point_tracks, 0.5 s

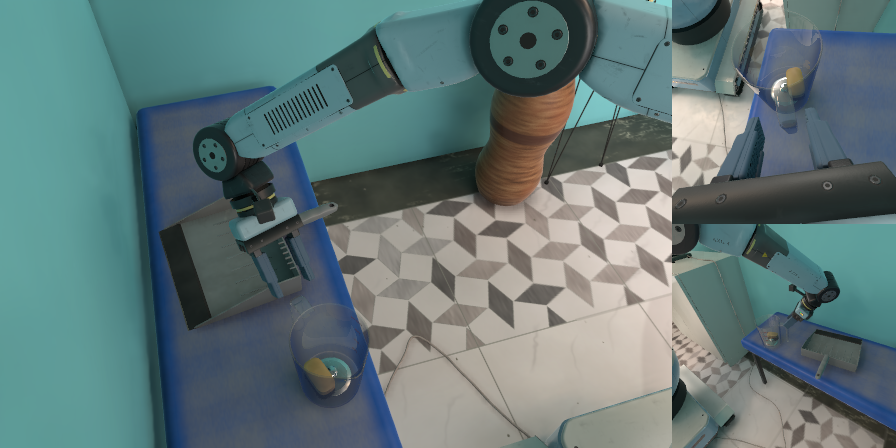R -70 88 863, 38 90 23, -83 44 -35, 46. Camera 1342, 0 -62 -78
0: (258.5, 209.8, 0.835)
1: (308.1, 269.6, 0.875)
2: (271.7, 289.8, 0.852)

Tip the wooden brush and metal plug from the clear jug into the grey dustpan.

0: (265.7, 231.0, 0.850)
1: (314.3, 288.6, 0.890)
2: (278.9, 309.2, 0.866)
